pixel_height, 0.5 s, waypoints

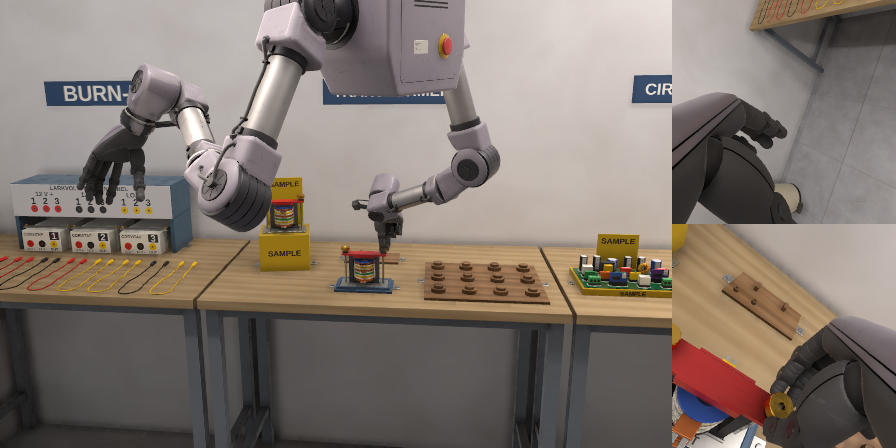R 129 569 1852, 0 100 -1, 18 1 98, 16, tips 15 30 124, 22 62 125, 5 61 125, -12 42 56, -28 40 51. L -418 272 1245, -4 95 -32, 79 -16 -59, 96, tips 15 12 123, 26 -105 124, 5 -106 125, -16 -106 122, -40 -102 103. Base. Camera 686, 0 26 97, 100 2 0

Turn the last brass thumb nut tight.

R382246118500632500485t503516495i499493498m500493497r500500500l500499501 L121196415501500500500 B500500500
